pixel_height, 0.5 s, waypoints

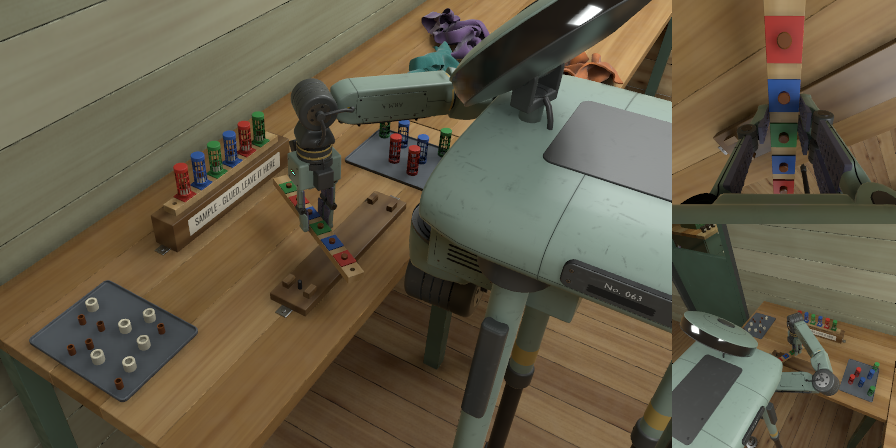R -31 795 988, 0 100 0, 89 0 46, 31. Base. Camera 882, 1 63 77, 100 -1 0

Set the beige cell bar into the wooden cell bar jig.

R331217086500577499490 B500500500
